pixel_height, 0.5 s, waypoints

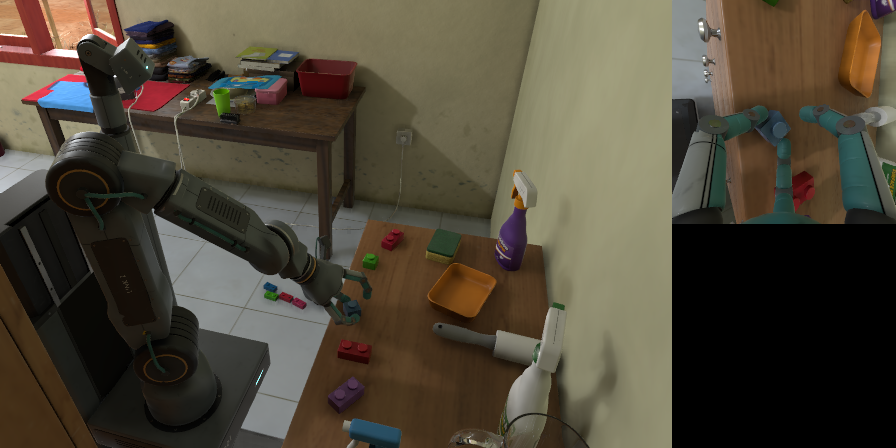R 37 740 739, 62 76 20, 63 -33 -70, 43, tips 0 -30 147, 25 15 147, -26 15 147. Camera 770, 0 59 81, 100 0 0

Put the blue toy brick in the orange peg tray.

R354303027500500500474t500512497i486492496m512492497
